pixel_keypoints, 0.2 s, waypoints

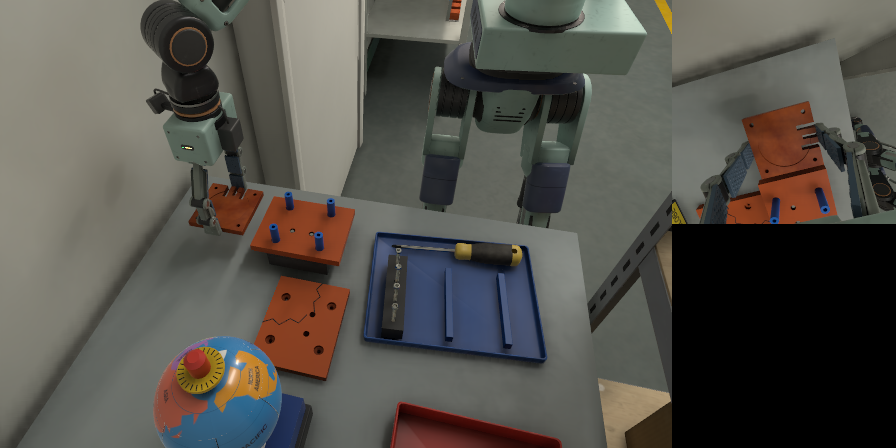R -183 -35 730, 2 67 74, 25 -72 64, 93. Base. Camera 589, -3 -66 -75

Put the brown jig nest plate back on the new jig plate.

R384356448388482459412419451 B500500500
